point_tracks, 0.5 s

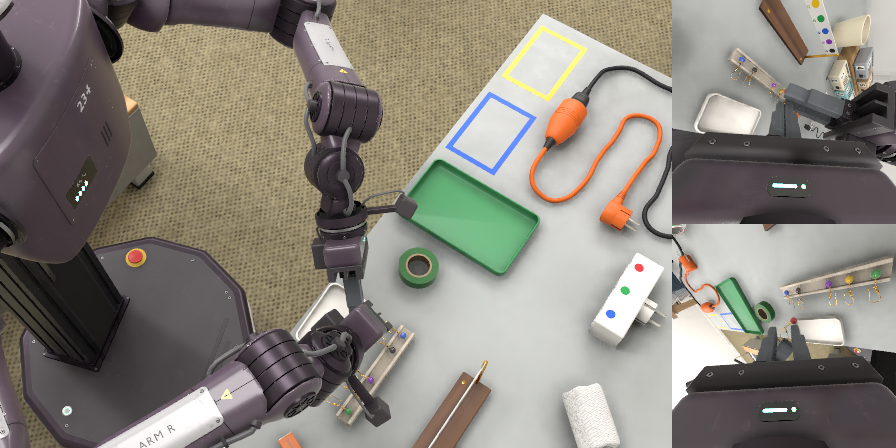R 44 143 1122, 33 -10 94, -66 68 31, 20. L 30 124 1130, 16 94 31, -10 33 -94, 0. Camera 1176, -1 -46 -89
0: (338.7, 348.6, 1.009)
1: (377.3, 318.1, 1.116)
2: (357.8, 336.7, 1.128)
10: (343.3, 231.7, 1.093)
11: (356.1, 316.3, 1.120)
12: (357.1, 310.0, 1.139)

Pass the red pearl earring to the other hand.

0: (334.0, 353.0, 0.994)
1: (373.5, 321.6, 1.101)
2: (353.8, 340.4, 1.113)
10: (343.2, 231.7, 1.093)
11: (356.0, 316.3, 1.120)
12: (357.1, 310.1, 1.139)
